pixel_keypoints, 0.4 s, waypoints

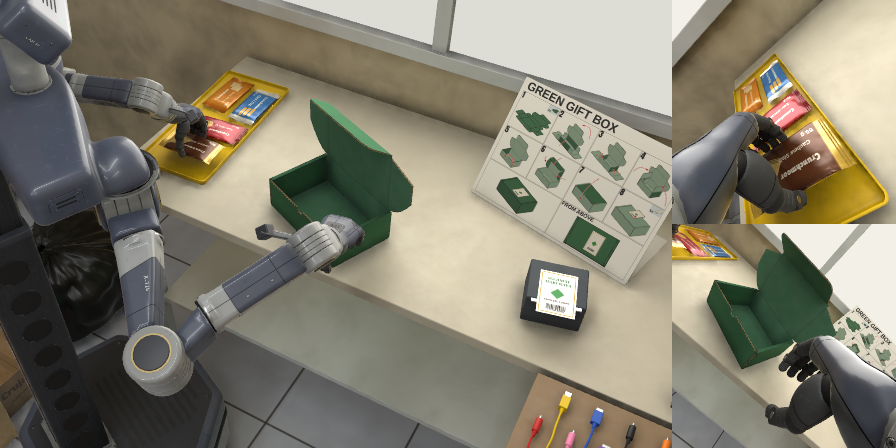R -7 59 1493, 5 55 83, 32 -80 51, 47, tips 15 16 124, 21 78 125, 4 78 125, -13 78 121, -28 80 109. L -358 -201 1911, -1 71 71, -46 62 -63, 67, tips 15 -4 124, 21 -86 125, 4 -87 125, -12 -87 122, -28 -82 109. Base. Camera 1263, 2 -71 -71

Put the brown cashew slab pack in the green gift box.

R492494500490564501500525499t500501500i500500500m501500500r500500500l500499500 L350293480347367483365343478t501483500i500510500m500505500r500502500l500500500 B500500500
